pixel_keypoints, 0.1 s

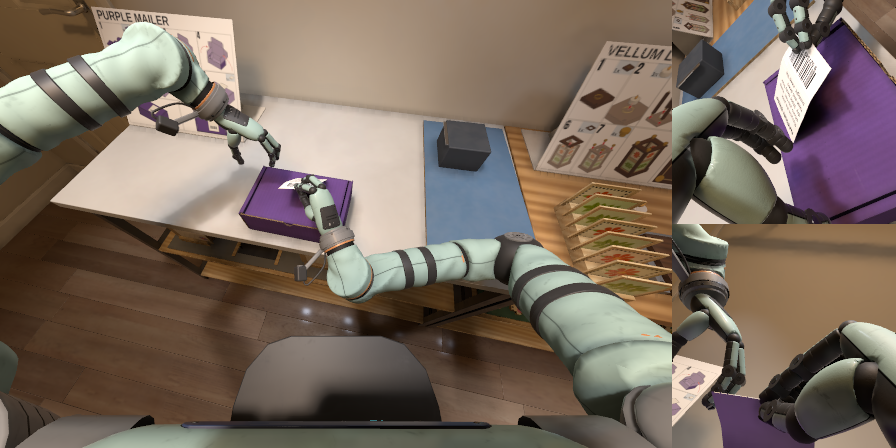R -71 -72 446, -57 -51 65, 10 -82 -56, 0, tips 13 33 103, 18 41 105, 4 42 105. L -172 -137 484, -9 51 86, -100 -1 -9, 52, tips 13 -7 105, 18 -71 105, 3 -72 105. Base. Head 0 49. Camera 1295, 0 -51 -86

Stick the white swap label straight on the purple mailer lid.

R497491507464452502464439501t502512495i499491496m500496497 L405325499401403498438405500t500500500i500499500m500500500 B500500500
